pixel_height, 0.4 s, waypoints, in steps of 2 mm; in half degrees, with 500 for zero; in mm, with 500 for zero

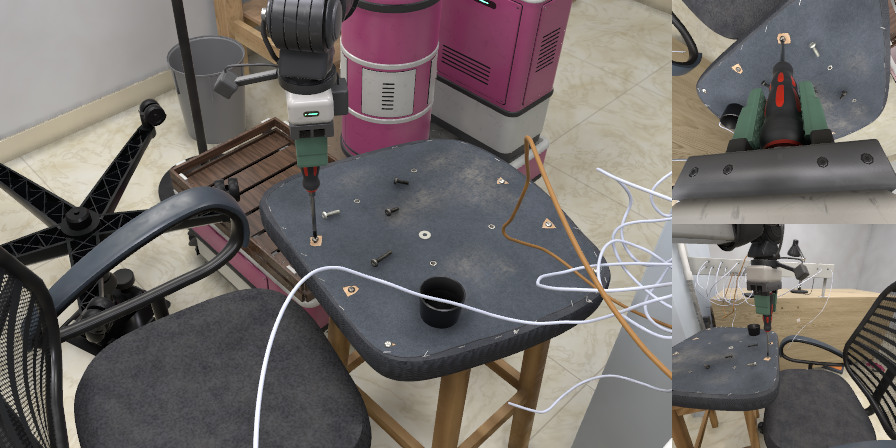R -39 567 743, 0 100 1, -11 -1 99, 30. Camera 1399, -1 69 73, 100 1 0

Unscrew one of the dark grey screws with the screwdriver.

R310151413499389500470
